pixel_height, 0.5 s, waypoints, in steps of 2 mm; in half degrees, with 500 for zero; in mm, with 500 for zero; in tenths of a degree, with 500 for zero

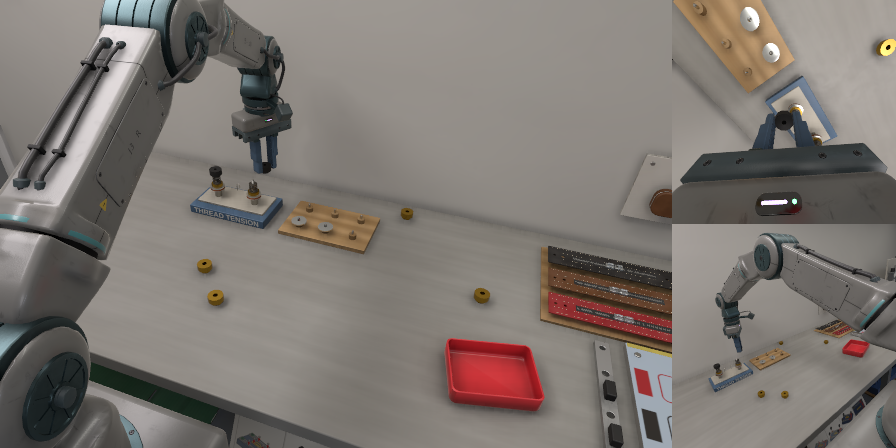R -136 491 890, 0 100 -1, -75 0 -66, 24. Base. Camera 1435, 2 58 81, 100 -3 0

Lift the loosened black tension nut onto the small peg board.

R297166470500571499494 B500500500
